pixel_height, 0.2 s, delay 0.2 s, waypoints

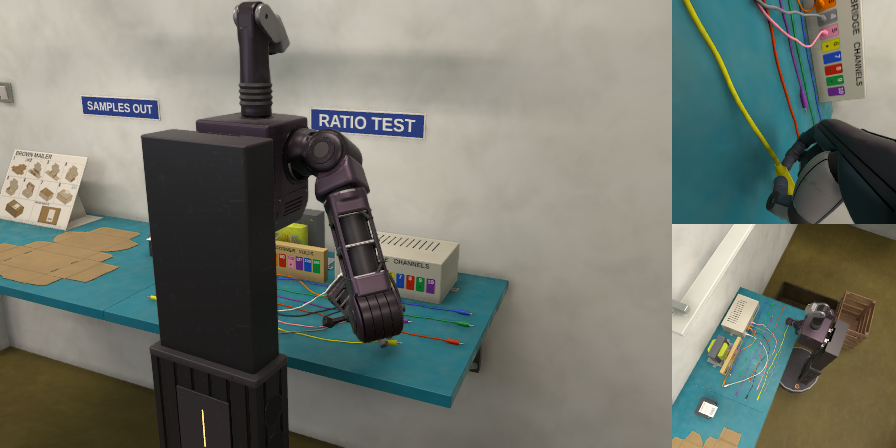R 129 702 1286, 50 84 -22, 33 4 94, 1, tips 15 29 90, 16 50 91, 5 37 53, -8 34 48, -18 34 44. Base. Camera 724, 0 30 95, 100 0 0

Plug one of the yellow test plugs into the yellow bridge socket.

R386328041487467503499t501504498i501495498m500500500r500500500l500500500 B500500500
